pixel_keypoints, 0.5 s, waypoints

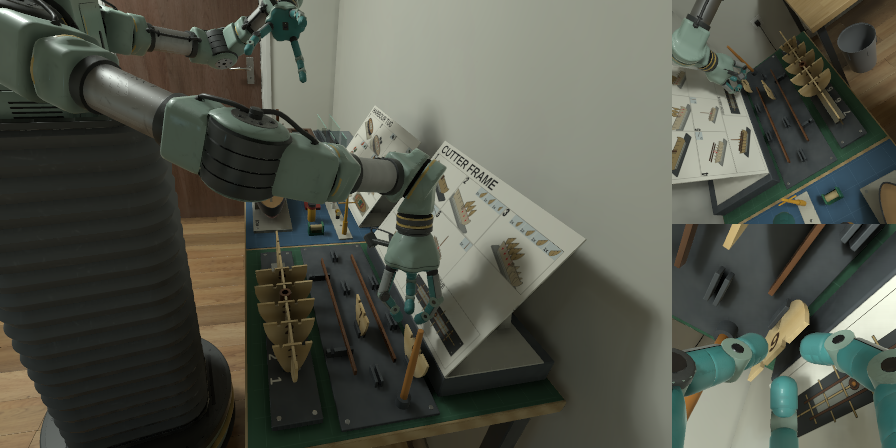R 129 156 645, 0 96 27, 96 -8 28, 24, tips 0 -20 146, 17 10 147, -17 10 146. L -118 -399 842, 5 88 -48, -100 1 -9, 142, tips 0 82 147, 71 -41 147, -71 -41 147. Base. Camera 1367, 7 -86 -51

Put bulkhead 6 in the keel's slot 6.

R582545502565642501590638499t500500500i500500500m500500500 L449194500 B500500500
